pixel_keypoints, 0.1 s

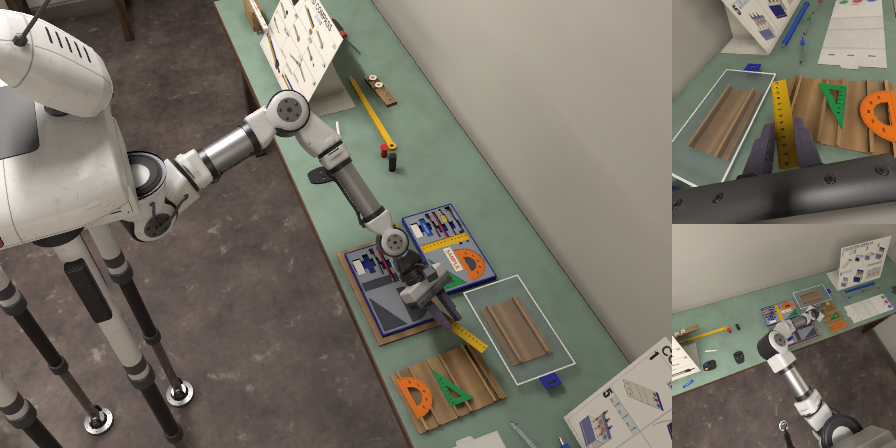R 258 216 1503, 60 79 9, -69 57 -45, 23. Base. Camera 2186, -1 -63 -78

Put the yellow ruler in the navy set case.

R567573504606620509598637509 B500500500
